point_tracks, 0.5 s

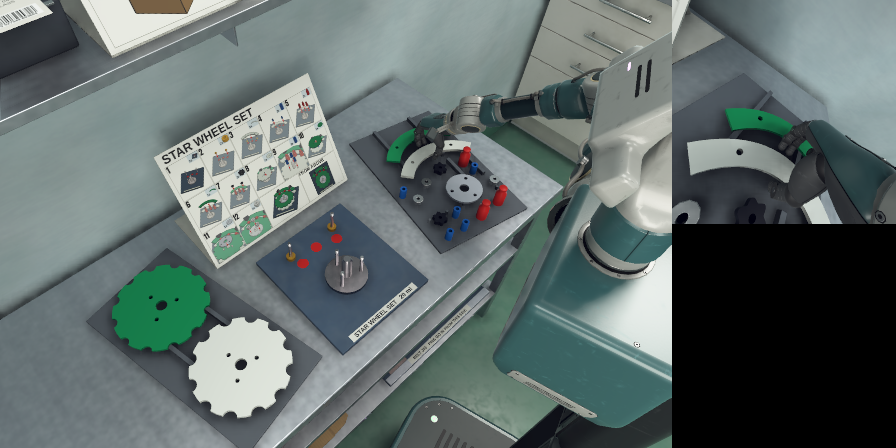R 254 -208 1408, 0 59 81, -52 -69 50, 46, tips 15 17 124, 23 77 125, 6 77 125, -10 41 66, -22 39 60. Base. Camera 1812, 1 -59 -80
0: (434.1, 114.2, 1.310)
1: (434.8, 154.8, 1.391)
2: (420.2, 140.1, 1.424)
3: (0.015, 0.017, 0.124)
4: (0.023, 0.077, 0.125)
5: (0.006, 0.077, 0.125)
6: (-0.010, 0.041, 0.066)
7: (-0.022, 0.039, 0.060)
base: (0.000, 0.000, 0.000)

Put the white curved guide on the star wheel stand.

0: (434.0, 115.3, 1.313)
1: (433.7, 154.7, 1.396)
2: (421.1, 142.0, 1.424)
3: (0.015, 0.022, 0.124)
4: (0.023, 0.073, 0.125)
5: (0.006, 0.073, 0.125)
6: (-0.010, 0.041, 0.065)
7: (-0.022, 0.039, 0.059)
